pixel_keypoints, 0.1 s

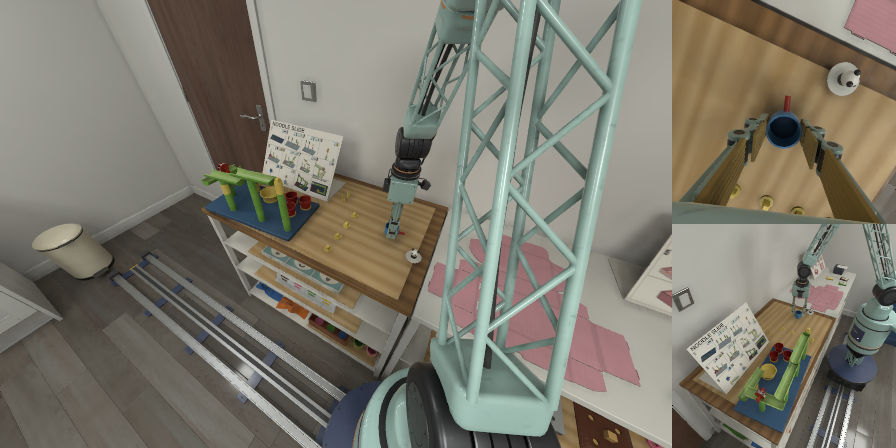R 220 14 874, 0 73 68, -26 66 -71, 53. Base. Head -20 43. Camera 666, 0 -73 -68

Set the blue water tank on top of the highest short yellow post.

R561468499556496495554511504 B500500500
